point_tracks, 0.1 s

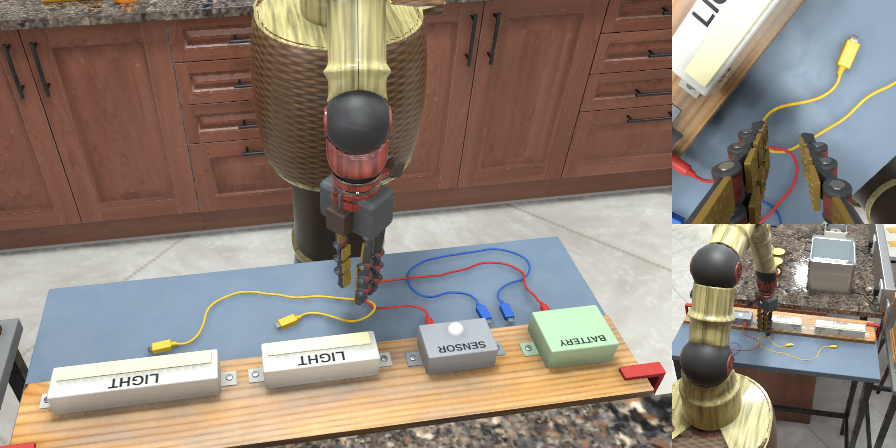R 29 85 974, 1 76 65, -78 -40 48, 28. Base. Camera 777, 0 -76 -65
0: (355.3, 218.4, 0.896)
1: (367.3, 287.0, 0.963)
2: (341.9, 272.9, 0.986)
base: (0.000, 0.000, 0.000)

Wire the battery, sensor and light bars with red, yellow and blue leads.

0: (327.1, 223.1, 0.898)
1: (338.5, 292.8, 0.962)
2: (317.4, 275.6, 0.989)
